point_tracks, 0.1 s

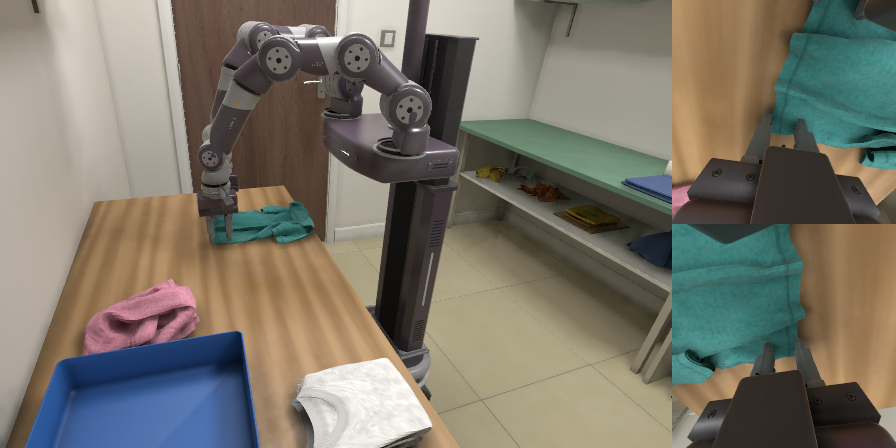R -332 -35 1187, -5 89 46, -97 7 -24, 31. L -305 32 1062, -6 89 45, 93 -12 34, 34. Base. Camera 1326, 5 -89 -45
0: (219.2, 172.9, 1.132)
1: (231.4, 210.8, 1.194)
2: (213.5, 211.8, 1.181)
10: (215.7, 193.2, 1.007)
11: (229.7, 234.0, 1.071)
12: (208.8, 236.5, 1.053)
base: (0.000, 0.000, 0.000)

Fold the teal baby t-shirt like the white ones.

0: (219.4, 174.9, 1.135)
1: (231.5, 212.6, 1.196)
2: (213.7, 213.6, 1.184)
10: (216.0, 195.6, 1.009)
11: (229.4, 236.1, 1.072)
12: (209.6, 238.6, 1.055)
